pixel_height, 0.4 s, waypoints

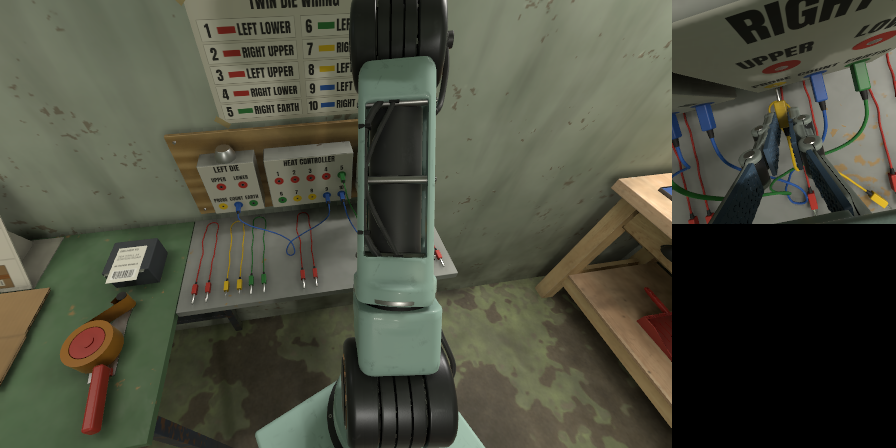R 111 611 666, -5 95 30, 99 1 16, 12. Camera 750, 0 74 67, 100 0 0

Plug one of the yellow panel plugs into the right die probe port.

R370192139500500500488
